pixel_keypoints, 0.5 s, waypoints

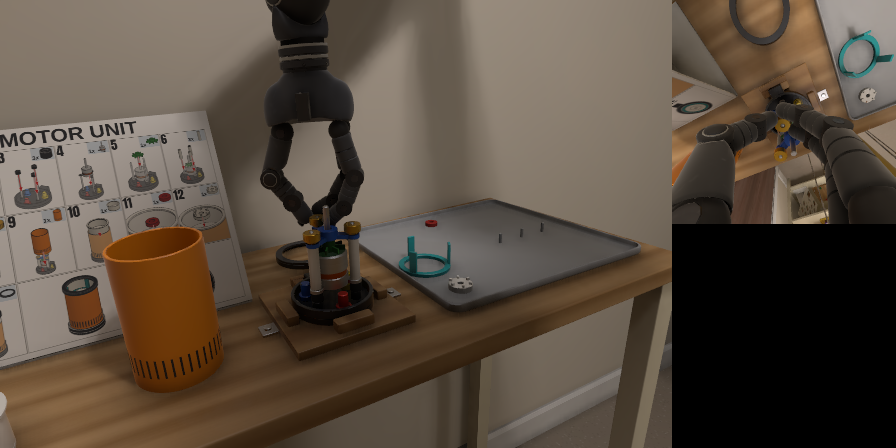R -24 -19 590, 8 94 33, 99 -5 -10, 5, tips 0 -20 176, 15 -1 173, -15 17 177. Base. Camera 307, -7 -94 -32

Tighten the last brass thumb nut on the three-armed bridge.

R469342497468482483488474512t500500499i500501500m500502500 B500500500
